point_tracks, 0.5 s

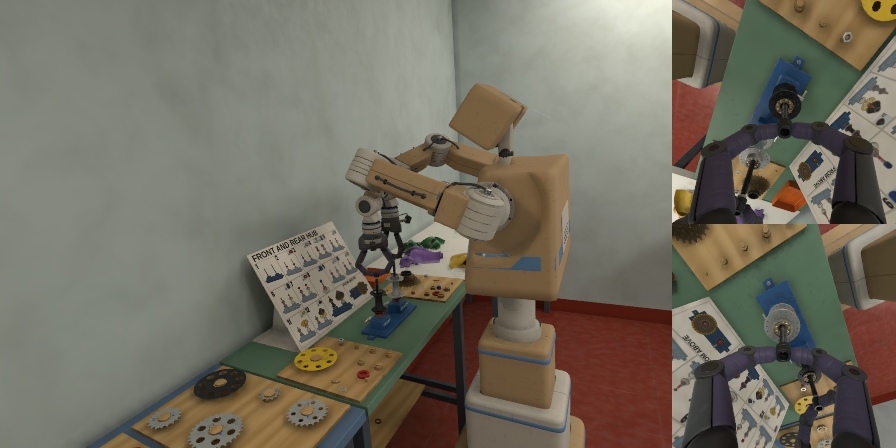R 197 118 1414, 10 98 18, 46 12 -88, 11, tips 0 -15 129, 0 13 130. L 130 166 1316, 12 96 23, -99 11 7, 11, tips 0 15 129, 0 -13 130. Base. Camera 1426, -11 -97 -20
0: (389.7, 223.2, 1.392)
1: (389.7, 256.6, 1.428)
2: (395.1, 258.3, 1.400)
3: (0.000, -0.015, 0.129)
4: (0.000, 0.013, 0.130)
10: (371.9, 239.2, 1.288)
11: (370.9, 275.6, 1.317)
12: (380.4, 274.7, 1.315)
13: (0.000, 0.015, 0.129)
14: (0.000, -0.013, 0.130)
base: (0.000, 0.000, 0.000)

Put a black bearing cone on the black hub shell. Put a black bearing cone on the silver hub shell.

0: (389.9, 225.0, 1.392)
1: (390.9, 258.7, 1.423)
2: (394.3, 259.8, 1.406)
3: (0.000, -0.010, 0.127)
4: (0.000, 0.004, 0.125)
10: (372.1, 241.4, 1.288)
11: (372.9, 277.5, 1.317)
12: (379.2, 276.9, 1.316)
13: (0.000, 0.009, 0.127)
14: (0.000, -0.003, 0.125)
